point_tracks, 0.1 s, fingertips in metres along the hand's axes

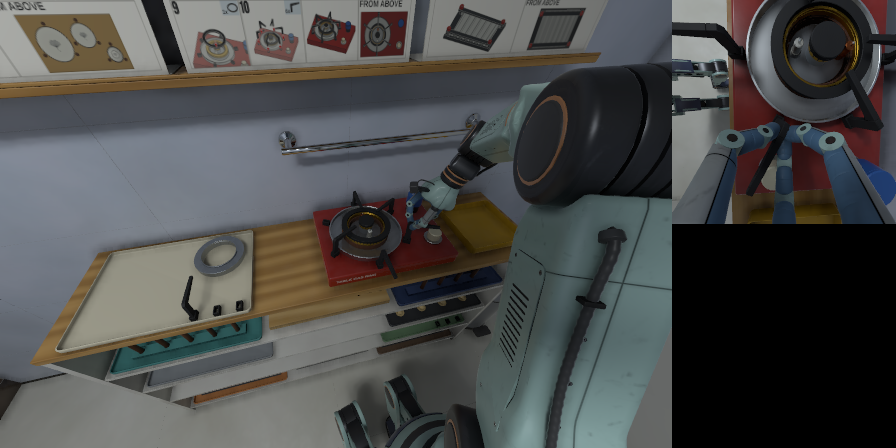R 222 -3 655, -36 66 66, 25 -61 75, 4, tips 0 -13 147, 6 5 145, -7 5 144. Base. Head -23 45. Camera 584, 0 -71 -71
0: (441.1, 189.9, 0.576)
1: (413.0, 224.4, 0.646)
2: (413.0, 219.3, 0.664)
3 thumb: (0.000, -0.013, 0.147)
4 index: (0.006, 0.005, 0.145)
5 middle: (-0.007, 0.005, 0.144)
base: (0.000, 0.000, 0.000)
head: (-0.395, 0.784)

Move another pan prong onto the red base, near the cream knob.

0: (441.0, 192.2, 0.577)
1: (413.1, 225.7, 0.649)
2: (413.1, 221.3, 0.665)
3 thumb: (0.000, 0.008, 0.134)
4 index: (0.003, -0.009, 0.139)
5 middle: (-0.003, -0.008, 0.139)
head: (-0.394, 0.784)
